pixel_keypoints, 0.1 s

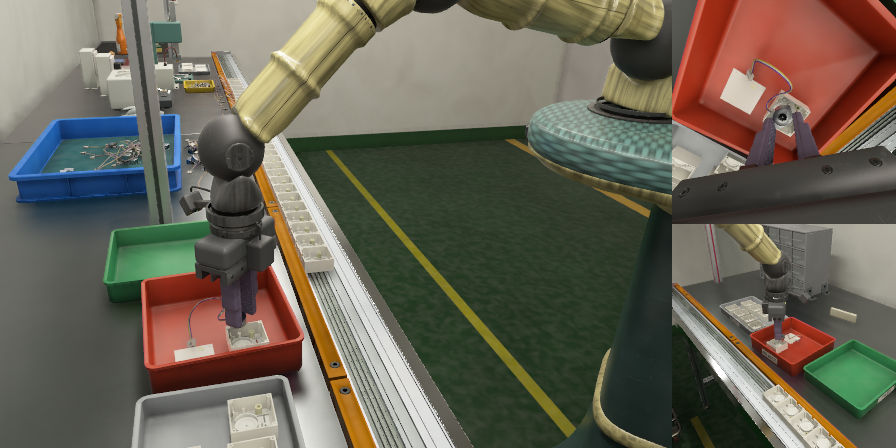R -126 115 727, -2 91 42, 42 -37 83, 23. Camera 476, 2 -91 -42

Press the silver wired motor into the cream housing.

R404518499402652500415627497
